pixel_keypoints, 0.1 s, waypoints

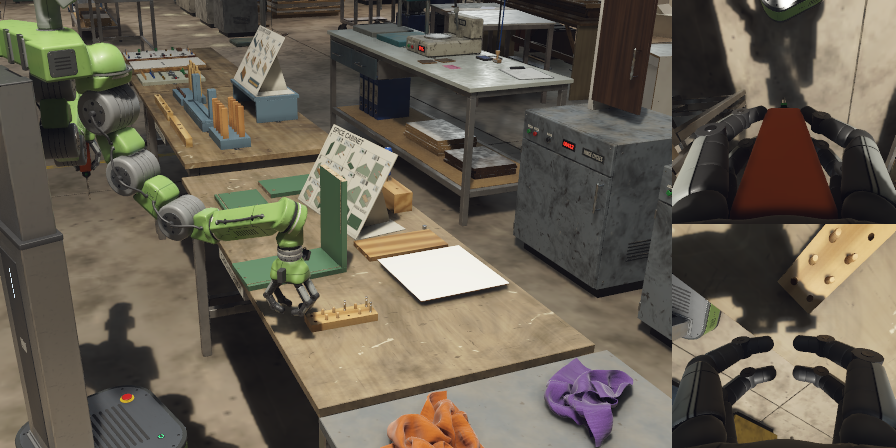R -109 216 1867, 1 92 38, 90 16 -40, 18, tips 19 -17 130, 18 17 130, -18 17 130, -18 -17 131. L -883 -206 2672, 0 92 39, -97 10 -23, 35, tips 19 25 145, 18 -26 146, -18 -25 146, -18 26 146. Base. Camera 988, 0 -92 -39

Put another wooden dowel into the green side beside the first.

R455564501448627502464633500t500500500i500500500m500500500r500500500 L247362500245411501257410500t499468485i499543478m499543477r499457477 B517494500
